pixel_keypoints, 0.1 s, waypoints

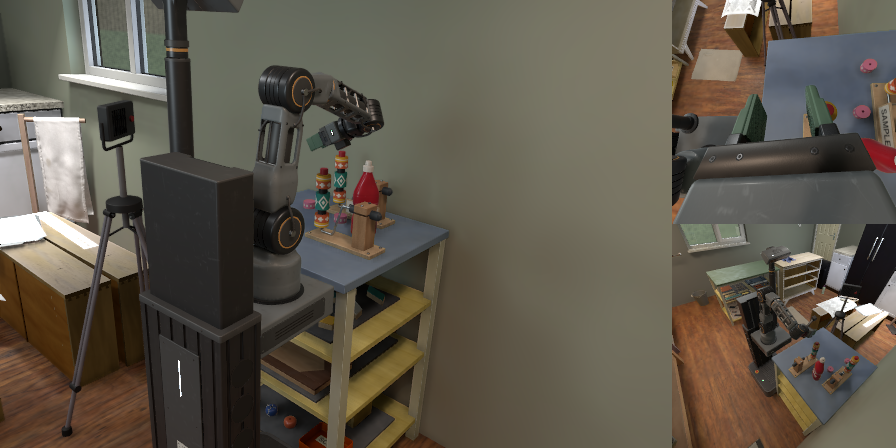R -53 -240 1509, -77 29 56, 50 -27 82, 50. Base. Camera 1527, 6 -94 -35

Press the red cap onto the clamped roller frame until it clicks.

done
